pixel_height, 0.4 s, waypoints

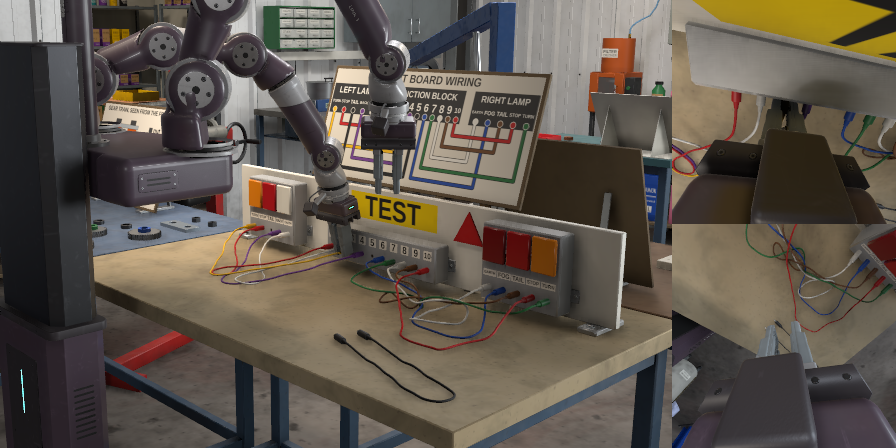R 93 268 1552, 1 99 14, 100 0 -4, 21. L 18 471 1898, 16 97 16, 68 1 -73, 11. Base. Camera 530, 0 21 98, 100 0 0

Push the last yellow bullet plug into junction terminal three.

R386185262500500500500 L348247059501499498489 B500500500
